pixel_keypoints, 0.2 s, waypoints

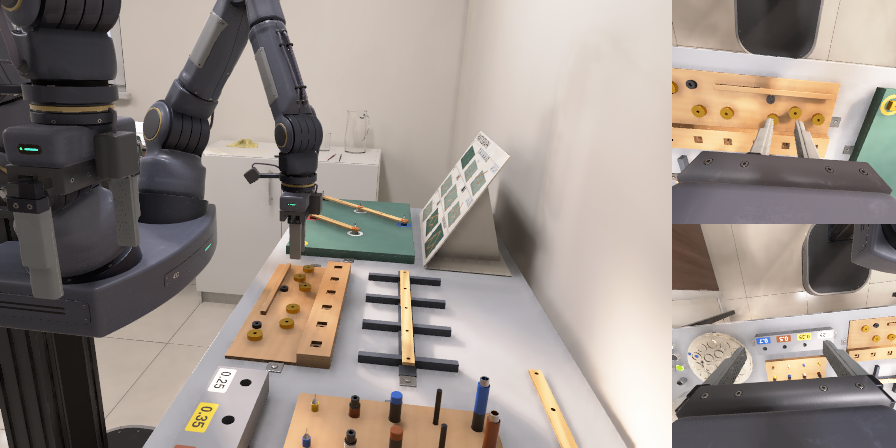R -223 29 444, -4 95 31, 13 -31 94, 110. L -75 49 947, -3 95 32, 11 -31 94, 30. Base. Camera 430, 4 -95 -31

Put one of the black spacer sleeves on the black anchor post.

R241347501209589501295511501 L450478485453559486447575485 B500500500
